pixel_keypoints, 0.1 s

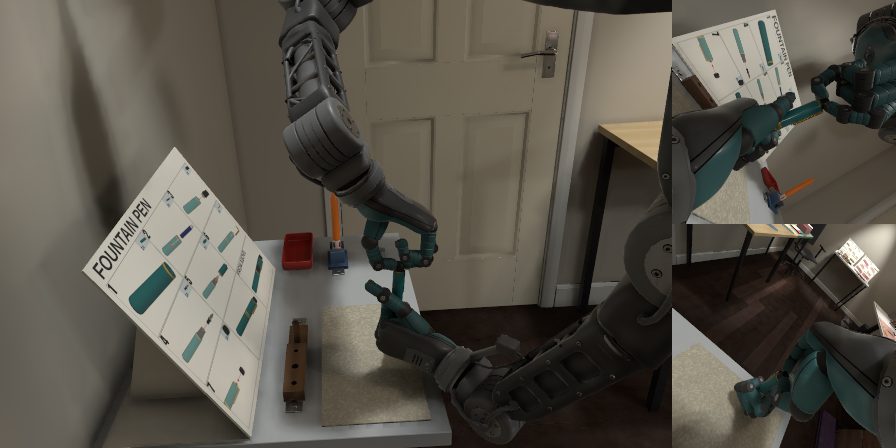R 88 66 757, 1 92 39, 99 -7 15, 1, tips 17 34 105, 18 57 107, 7 43 72, -10 40 63. L 84 94 836, -15 -69 71, 98 -3 18, 0, tips 65 -96 79, 23 -46 56, 5 -44 52, -12 -42 47. Base. Camera 559, -6 -90 -44

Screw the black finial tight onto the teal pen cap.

R568447503556570506568572497t501510496i502489495m500500497r500500498 L574694500t500501500i500497499m500495500r500497499 B500500500
